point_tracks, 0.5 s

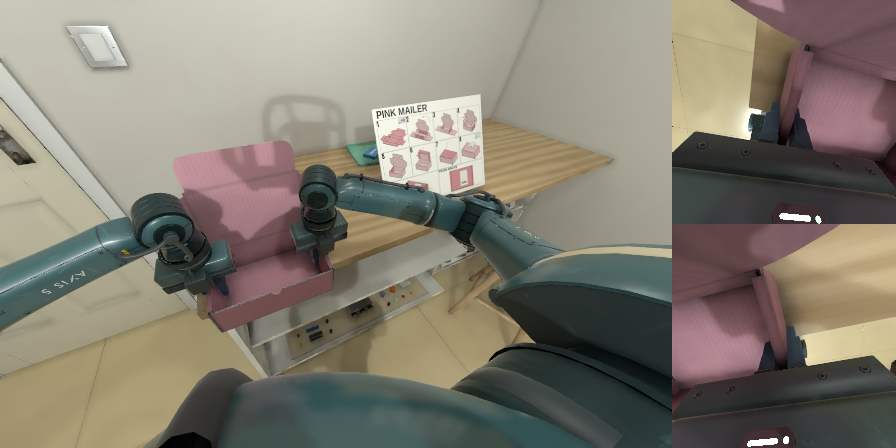R -39 81 534, -4 69 72, 91 -28 32, 9. L -243 138 460, -3 68 73, 91 -29 30, 13. Base. Head -25 42. Camera 1241, 0 -74 -67
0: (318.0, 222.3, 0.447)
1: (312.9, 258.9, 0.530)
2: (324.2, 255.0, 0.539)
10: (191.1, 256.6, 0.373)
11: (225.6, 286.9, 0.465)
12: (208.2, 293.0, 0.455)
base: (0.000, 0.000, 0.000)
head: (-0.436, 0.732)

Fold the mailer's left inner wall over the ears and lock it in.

0: (318.7, 221.8, 0.448)
1: (315.7, 257.9, 0.532)
2: (323.4, 255.2, 0.538)
10: (191.7, 257.6, 0.375)
11: (223.6, 288.5, 0.466)
12: (209.1, 293.5, 0.458)
